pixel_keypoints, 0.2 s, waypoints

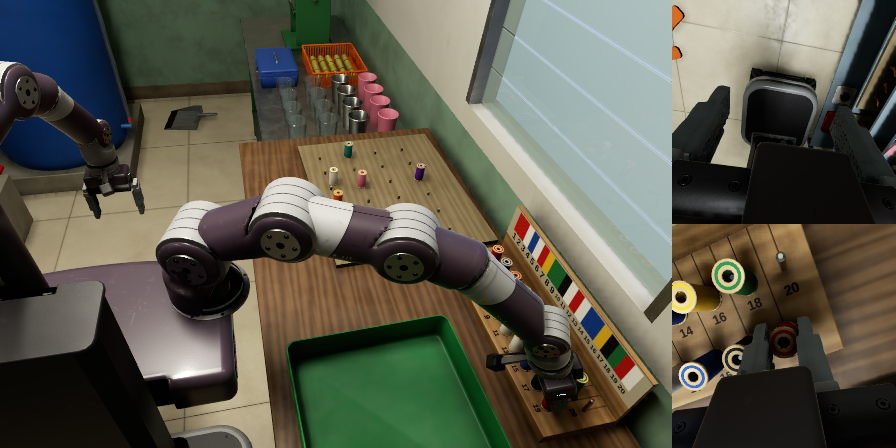R 401 314 853, 37 68 64, 1 68 -73, 25. L -549 -36 1182, -5 73 68, 98 -11 18, 94. Base. Camera 862, 5 -73 -68

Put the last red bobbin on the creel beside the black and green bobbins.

R712706501710732507722777494 L271420500 B500500500
